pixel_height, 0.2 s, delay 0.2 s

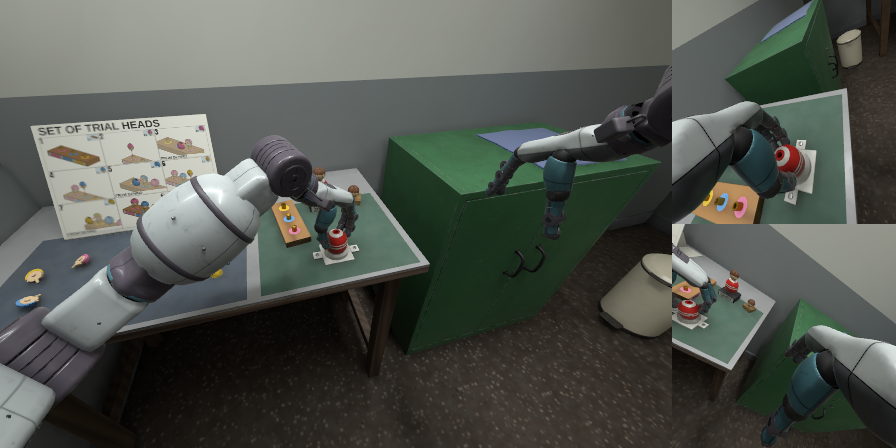R 351 275 409, 0 100 0, -19 0 98, 119, tips 21 -14 152, 30 130 154, 6 130 155. L -2 415 490, 1 100 0, -64 1 -77, 45, tips 21 -25 153, 34 -91 155, 9 -90 154. Base. Camera 474, 0 61 79, 100 0 0

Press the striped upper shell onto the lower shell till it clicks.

R520205199 L334233063500500500485t504465490i498519495m500517495 B500500500
